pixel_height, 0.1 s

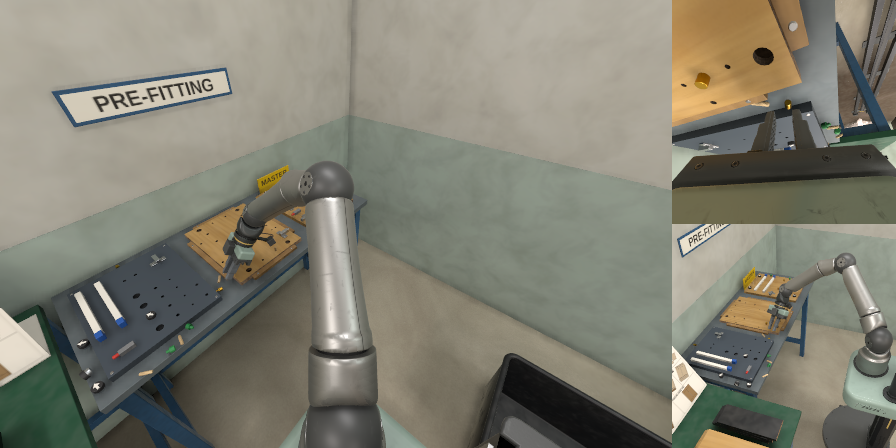R -346 638 531, -49 81 -32, 55 0 -84, 21. Base. Camera 673, 0 63 77, 100 0 0

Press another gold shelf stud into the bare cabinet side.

R222279023495500508500
